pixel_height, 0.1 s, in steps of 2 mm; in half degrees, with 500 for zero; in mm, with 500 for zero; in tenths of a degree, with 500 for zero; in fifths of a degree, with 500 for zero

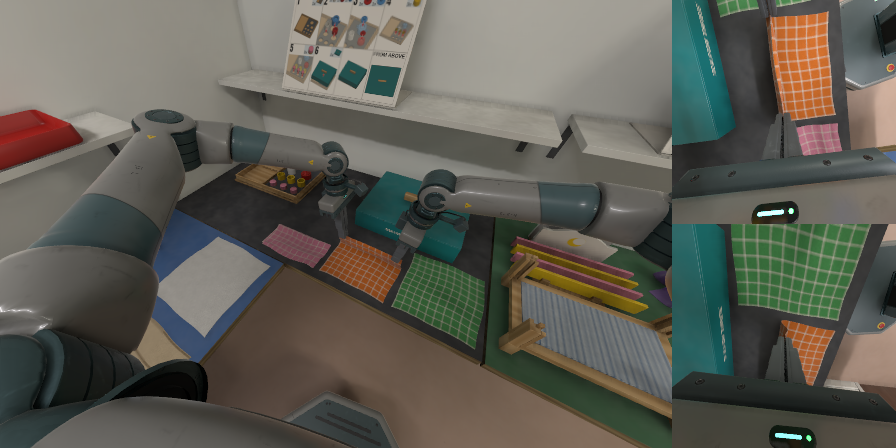R 180 540 398, -13 99 7, -50 0 -86, 2. L 23 540 492, 12 99 -7, -51 0 -86, 2. Base. Head 18 45. Camera 1373, 0 71 70, 100 0 0

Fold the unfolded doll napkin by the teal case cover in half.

R393261415500500500498 L339237415500500500498 B500500500 E500500
